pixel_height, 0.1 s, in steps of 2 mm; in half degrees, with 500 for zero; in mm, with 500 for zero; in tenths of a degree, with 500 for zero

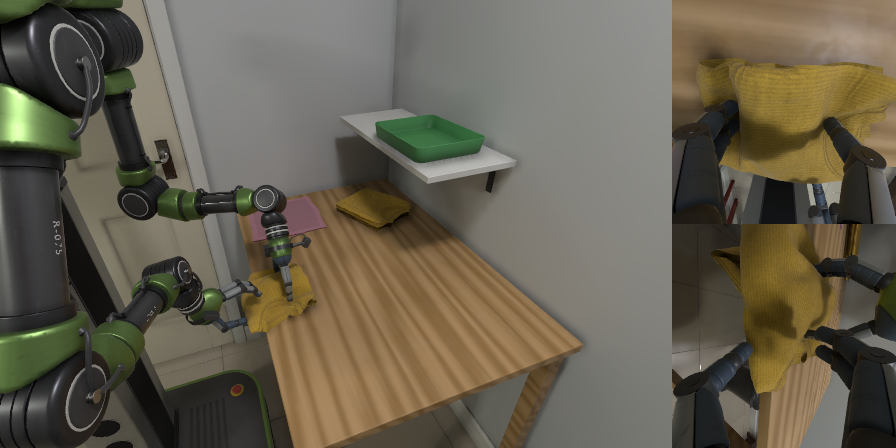R -246 646 657, 65 54 53, 42 -84 34, 70, tips 0 -44 145, 12 42 147, -12 43 147. L -163 651 753, 0 100 0, 33 0 -94, 96, tips 0 55 150, 12 -58 150, -12 -58 150. Base. Camera 1457, -2 52 85, 100 3 0

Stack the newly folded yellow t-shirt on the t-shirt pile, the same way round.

R247305406500500500501t500500500i500500500m500500500 L284282401500500501495t500499499i500502499m500501499
